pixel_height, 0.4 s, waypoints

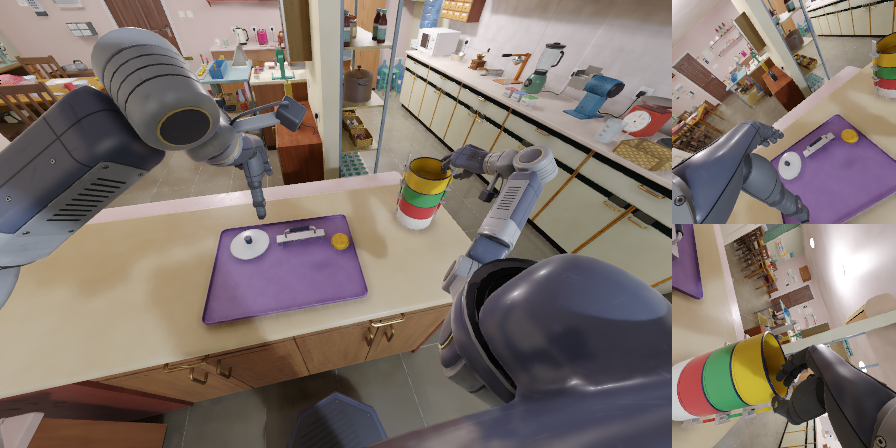R 375 419 616, 11 81 58, -75 -31 58, 21, tips 15 29 124, 23 64 125, 6 65 126, -10 40 63, -22 39 57. L -136 264 334, 5 100 6, 13 5 -99, 96, tips 15 12 123, 21 -106 124, 4 -106 125, -13 -107 122, -28 -104 102. Base. Camera 681, 0 73 68, 100 0 0

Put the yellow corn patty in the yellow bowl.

R450176287497506502501t500500500i500500500m500500500r500500502l501500503 L263189417 B500500500
